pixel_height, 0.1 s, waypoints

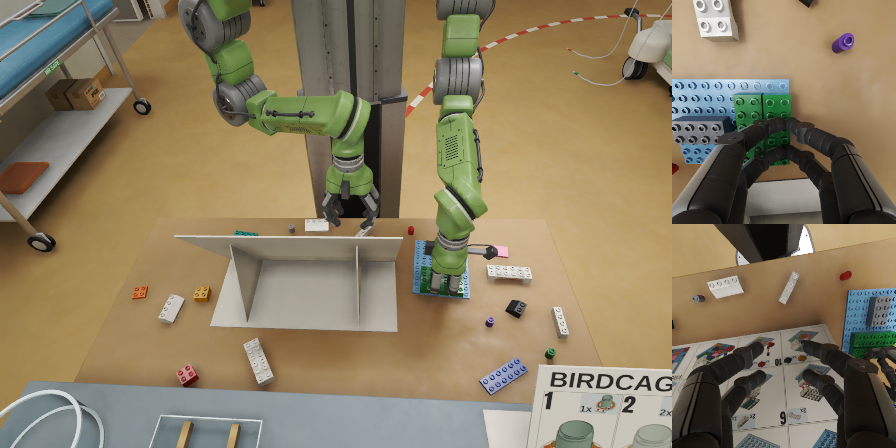R -9 641 620, 0 100 0, 98 0 -20, 43, tips 19 -30 146, 18 29 146, -18 29 146, -18 -30 146. L 185 761 514, 0 100 0, -19 0 -98, 0, tips 18 9 147, 18 -6 146, -18 -6 145, -18 8 146. Base. Camera 802, -5 73 68, 100 7 0

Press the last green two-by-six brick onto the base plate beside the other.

R351216160500500500499i500500500m500500500r500500500 L440286022501498499500t500499500i500497502m500497503r500499500 B500500500
